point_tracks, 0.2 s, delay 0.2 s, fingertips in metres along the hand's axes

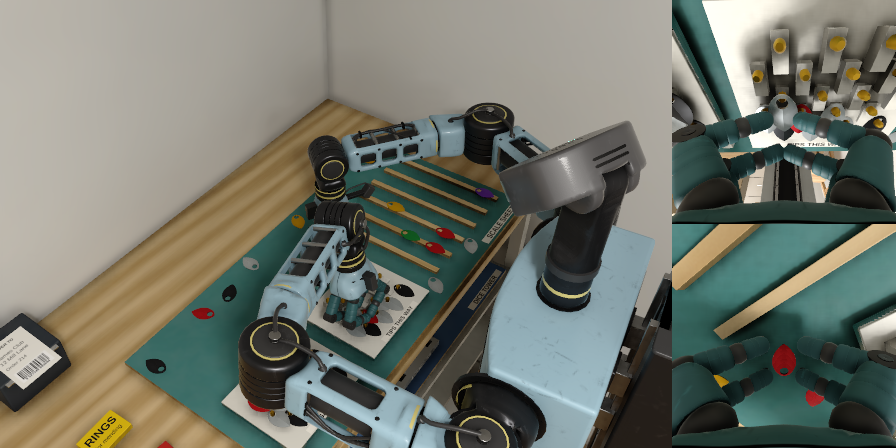R -3 38 1424, 5 72 69, 40 62 -67, 23, tips 19 -20 108, 19 19 108, -19 19 108, -19 -19 108. L 47 172 1245, 18 79 58, 62 -55 56, 16, tips 19 15 109, 19 -17 109, -19 -7 108, -19 7 108. Base. Camera 1023, -2 -72 -69
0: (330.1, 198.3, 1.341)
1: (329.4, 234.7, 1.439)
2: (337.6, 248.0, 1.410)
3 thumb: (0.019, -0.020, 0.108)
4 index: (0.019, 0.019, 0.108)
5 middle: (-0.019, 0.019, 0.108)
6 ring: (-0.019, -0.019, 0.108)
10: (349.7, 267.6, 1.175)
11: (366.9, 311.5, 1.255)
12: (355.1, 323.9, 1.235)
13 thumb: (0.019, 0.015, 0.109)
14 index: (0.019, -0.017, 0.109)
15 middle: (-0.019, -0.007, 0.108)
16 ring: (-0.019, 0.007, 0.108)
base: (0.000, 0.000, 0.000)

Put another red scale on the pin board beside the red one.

0: (330.6, 203.4, 1.349)
1: (329.6, 239.0, 1.447)
2: (338.0, 252.6, 1.418)
3 thumb: (0.019, -0.020, 0.109)
4 index: (0.019, 0.020, 0.109)
5 middle: (-0.019, 0.020, 0.109)
6 ring: (-0.019, -0.020, 0.109)
10: (349.4, 271.1, 1.181)
11: (364.1, 317.1, 1.257)
12: (357.1, 324.4, 1.245)
13 thumb: (0.019, 0.013, 0.108)
14 index: (0.019, -0.013, 0.107)
15 middle: (-0.019, -0.005, 0.108)
16 ring: (-0.019, 0.005, 0.107)
